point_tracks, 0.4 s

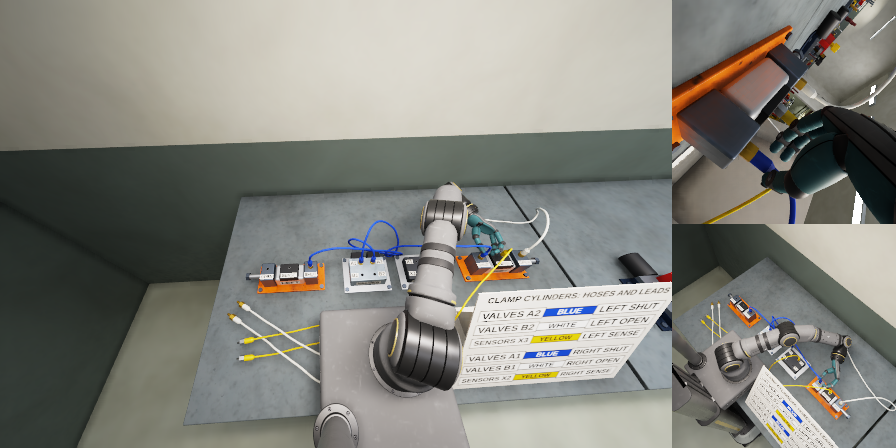R 460 80 676, -15 88 -46, 99 12 -9, 20, tips 11 22 105, 21 54 106, 5 56 105. Base. Camera 1544, 0 -59 -81
0: (481.5, 215.4, 0.731)
1: (480.5, 248.7, 0.677)
2: (494.5, 250.5, 0.674)
3: (0.011, 0.022, 0.105)
4: (0.021, 0.054, 0.106)
5: (0.005, 0.056, 0.105)
base: (0.000, 0.000, 0.000)

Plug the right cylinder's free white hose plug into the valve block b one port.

0: (481.3, 211.6, 0.735)
1: (479.3, 244.3, 0.682)
2: (495.1, 246.3, 0.678)
3: (0.013, 0.020, 0.104)
4: (0.020, 0.059, 0.105)
5: (0.005, 0.058, 0.106)
